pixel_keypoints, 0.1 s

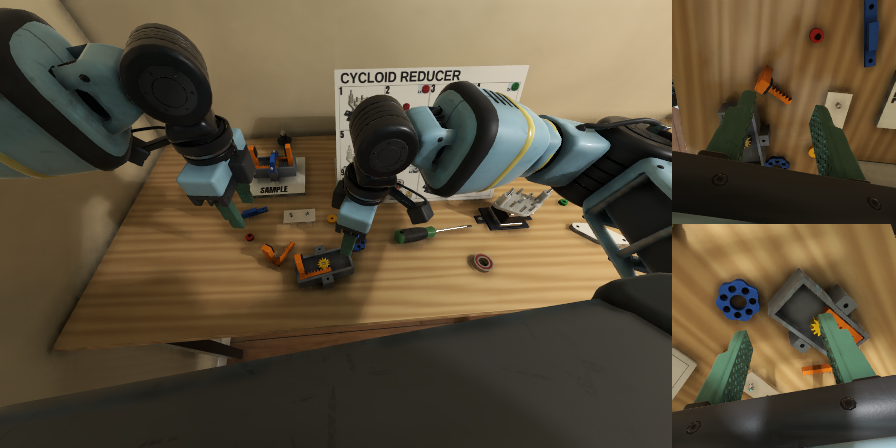R 30 22 428, -11 59 80, -33 73 -59, 56. L -164 -26 392, 0 58 82, 4 -82 58, 46. Base. Camera 467, 0 -57 -82

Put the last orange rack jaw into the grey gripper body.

R558438537549487522529523542 L392437583426487558407529569 B500500500
